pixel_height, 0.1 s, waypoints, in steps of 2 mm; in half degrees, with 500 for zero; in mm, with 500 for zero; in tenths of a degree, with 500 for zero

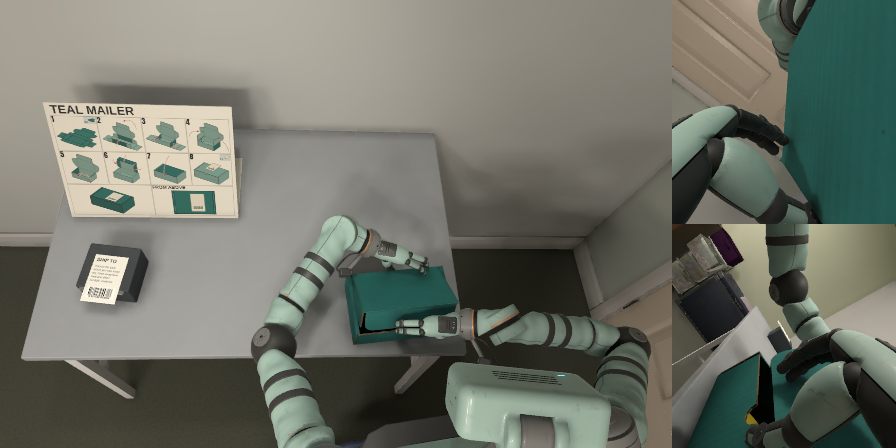R 245 1094 333, -48 85 21, -87 -48 -7, 53, tips 12 6 104, 18 72 105, 5 72 105. L 251 1109 484, 50 86 -5, -84 50 20, 66, tips 13 0 104, 18 -78 106, 3 -78 105. Base. Camera 1974, 6 88 48, 100 -7 0

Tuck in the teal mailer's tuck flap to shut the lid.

R409328439501511502501t499500500i500500500m499501500 L407269432500500500497t506497500i500500500m500499500 B500499500
